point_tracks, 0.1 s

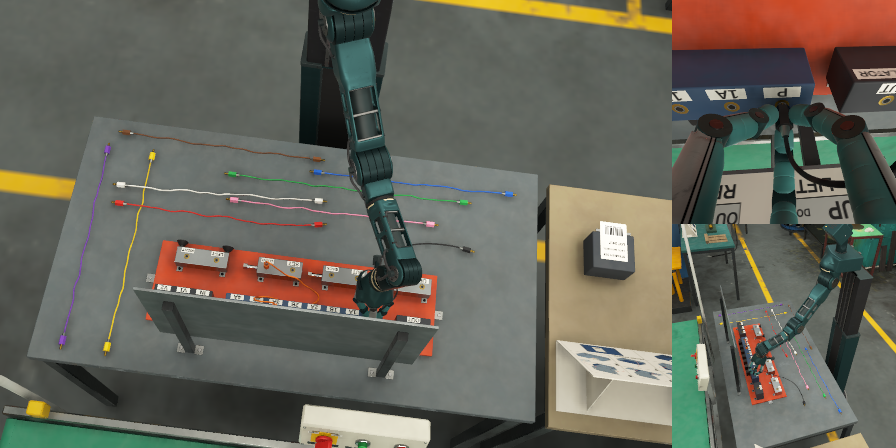R 92 238 1887, -3 69 73, 81 44 -38, 12, tips 0 -15 153, 12 7 154, -12 7 154. Base. Camera 1927, 6 -38 -92
0: (374.3, 287.0, 1.800)
1: (365.9, 313.4, 1.893)
2: (376.4, 319.5, 1.881)
3: (0.000, -0.015, 0.153)
4: (0.012, 0.007, 0.154)
5: (-0.012, 0.007, 0.154)
base: (0.000, 0.000, 0.000)

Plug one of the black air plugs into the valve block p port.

0: (374.1, 287.0, 1.800)
1: (367.7, 314.5, 1.891)
2: (374.3, 318.3, 1.884)
3: (0.000, -0.001, 0.146)
4: (-0.006, -0.003, 0.142)
5: (0.006, -0.003, 0.142)
